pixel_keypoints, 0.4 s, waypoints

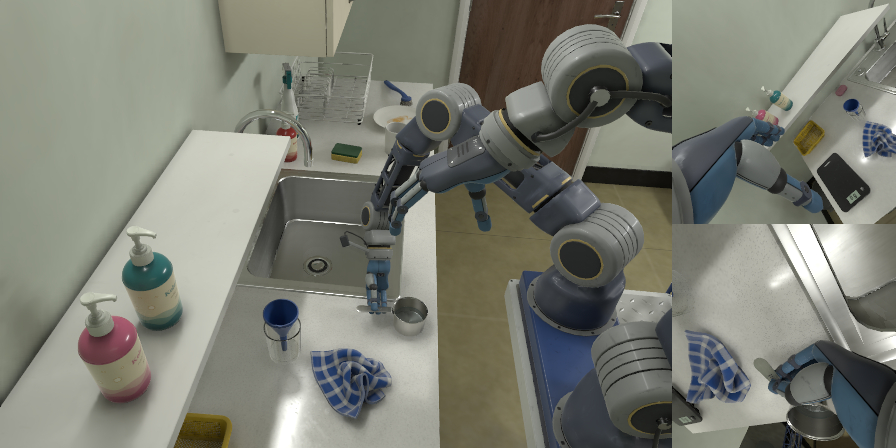R 88 195 1186, -2 77 -64, 1 64 77, 0, tips 13 34 103, 18 43 105, 3 43 105, -11 45 102. L 122 -5 599, 0 77 64, 99 8 -11, 81, tips 13 10 103, 18 -89 104, 3 -89 105, -11 -90 102. Camera 966, 0 -77 -64

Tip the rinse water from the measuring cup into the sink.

R534539483536599482536605482t505533479i498479488m501488493r501495498 L619357499648498499560488499
